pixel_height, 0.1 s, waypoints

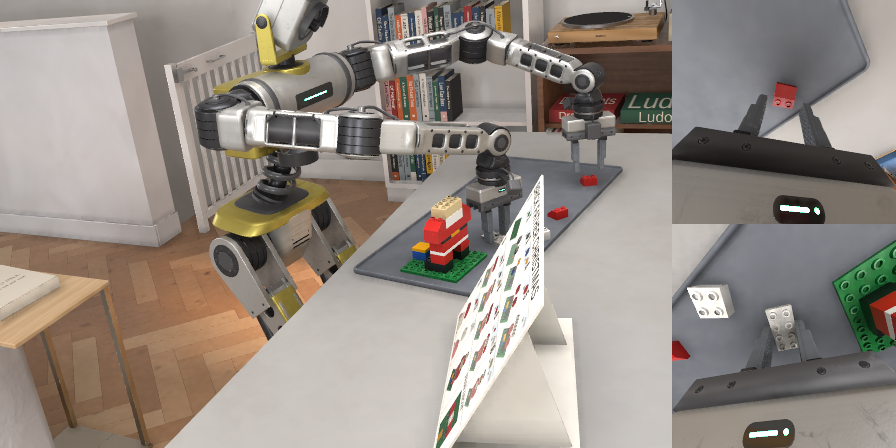R 250 699 1522, 0 100 0, -86 0 -51, 31. L 515 664 1776, 0 100 0, 100 0 2, 46. Base. Camera 717, -5 38 92, 99 13 0

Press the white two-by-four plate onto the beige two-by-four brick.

R495228030500501500490 L587164053500500500500 B500500500
